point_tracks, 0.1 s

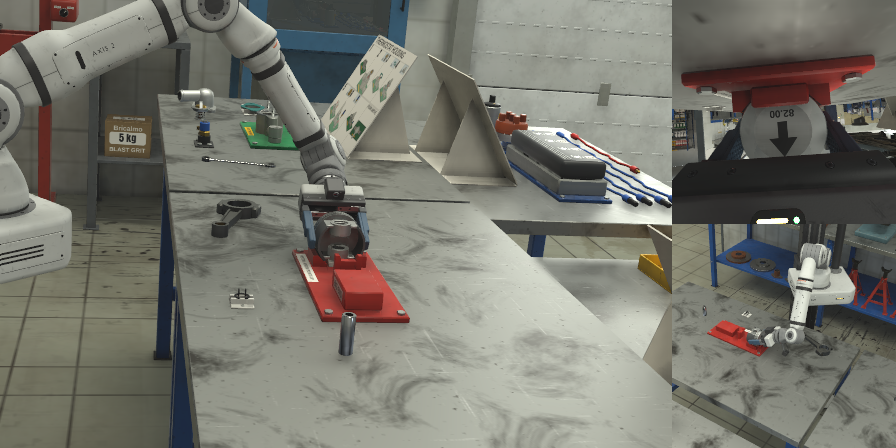R 4 28 1776, 13 68 -72, 98 3 20, 82. Base. Camera 584, 9 -95 -29
0: (328.8, 193.2, 1.862)
1: (308.0, 238.9, 1.766)
2: (366.4, 240.5, 1.786)
base: (0.000, 0.000, 0.000)

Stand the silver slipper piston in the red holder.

0: (328.9, 193.4, 1.863)
1: (302.9, 238.9, 1.764)
2: (371.6, 240.7, 1.788)
